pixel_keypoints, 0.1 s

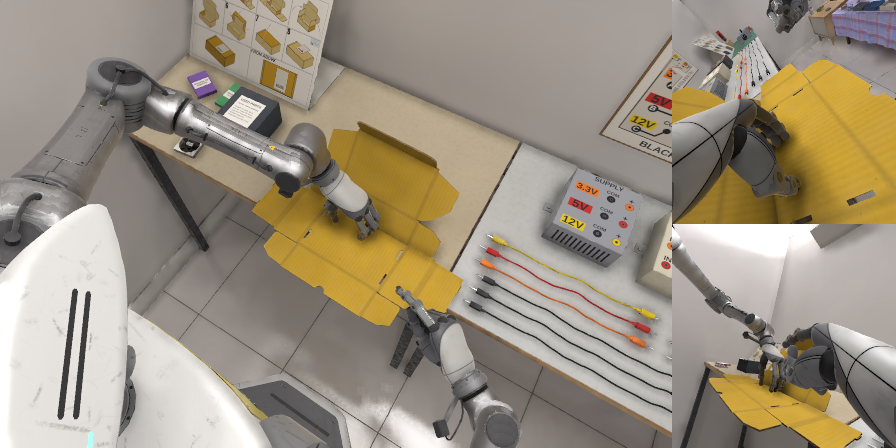R 132 183 891, -60 -30 74, -2 -92 -39, 0, tips 27 85 102, 31 118 131, 6 44 71, -11 40 64. L 28 5 1061, 3 48 88, -87 -43 26, 55, tips 13 -15 134, 25 -87 136, 6 -86 135, -11 -88 131. Base. Camera 1751, -2 -48 -88

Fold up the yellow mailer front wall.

R589708517549663523548651522t500500500m500500499r500500500 L510464510499497507522514510t501494500i500500500m500500500r500500500
